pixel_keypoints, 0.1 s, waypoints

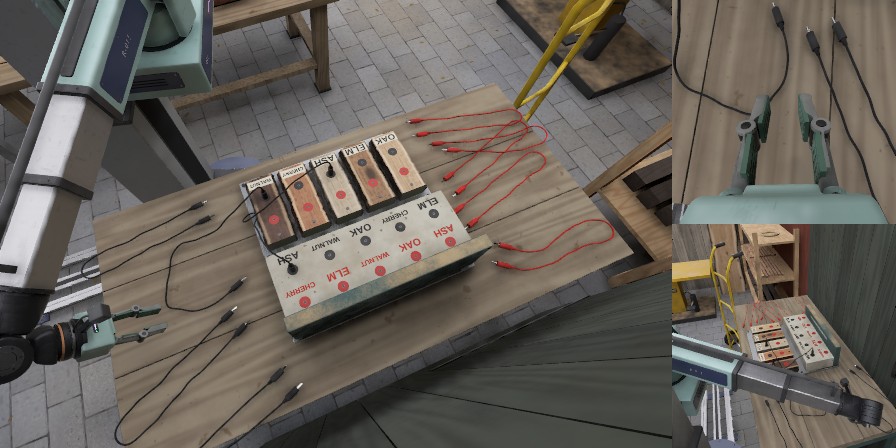R -370 195 700, 62 -3 78, 49 79 -36, 30. Base. Camera 1606, -1 -41 -91

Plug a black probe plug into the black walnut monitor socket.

R242664471311622475318655474 B500500500
